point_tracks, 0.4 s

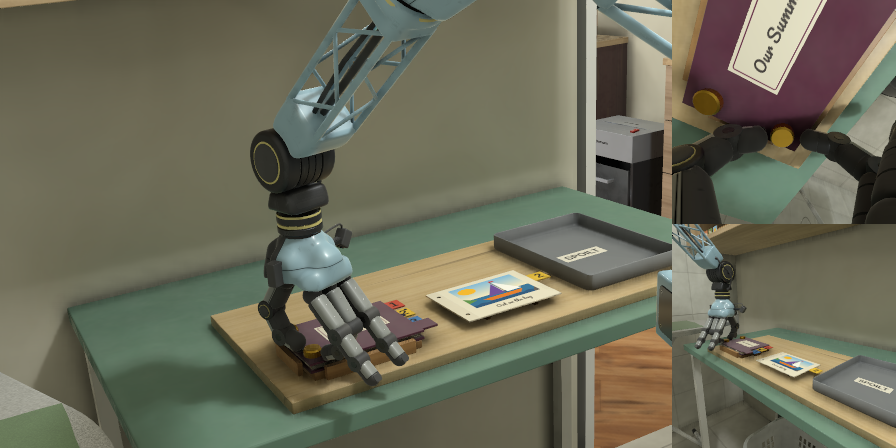R -30 176 1171, 9 95 31, 78 13 -62, 33, tips 0 -29 158, 30 122 160, 0 27 160, -30 122 159. Camera 574, -9 -95 -31
0: (303.9, 269.8, 1.134)
1: (298.4, 347.0, 1.187)
2: (327.6, 355.4, 1.155)
3: (0.000, -0.029, 0.158)
4: (0.030, 0.122, 0.160)
5: (0.000, 0.027, 0.160)
6: (-0.030, 0.122, 0.159)

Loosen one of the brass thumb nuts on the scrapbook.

0: (303.6, 266.2, 1.131)
1: (301.0, 344.7, 1.181)
2: (324.0, 351.3, 1.155)
3: (0.000, -0.024, 0.158)
4: (0.030, 0.125, 0.156)
5: (0.000, 0.020, 0.160)
6: (-0.030, 0.124, 0.157)
